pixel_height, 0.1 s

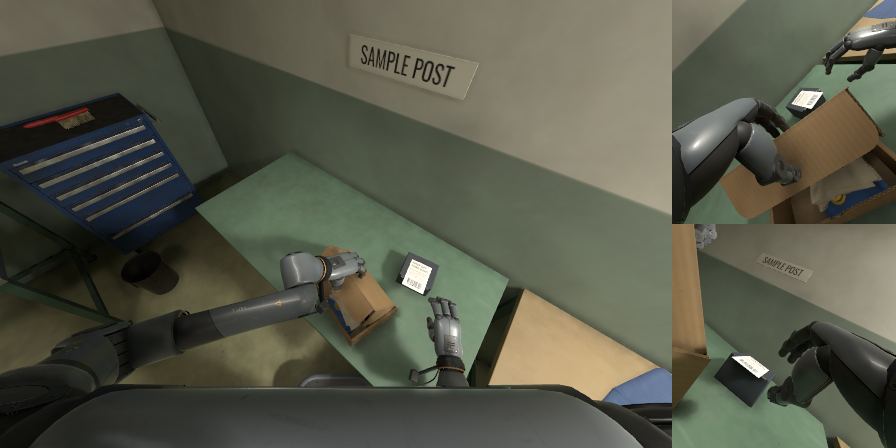R 296 709 211, 11 65 75, 13 -76 64, 50, tips 17 14 124, 27 80 125, 6 80 125, -16 80 121. L 39 629 281, 14 99 8, -84 16 -53, 57, tips 16 -9 123, 27 -82 125, 6 -83 125, -16 -83 121. Base. Head 0 52. Camera 836, 0 79 62, 100 0 0

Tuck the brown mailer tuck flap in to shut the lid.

R431311127500500500501t500500500i501500499m500501500r500500500 L347280201503500496499t502498501i500500500m500499500r500500500 B500500500
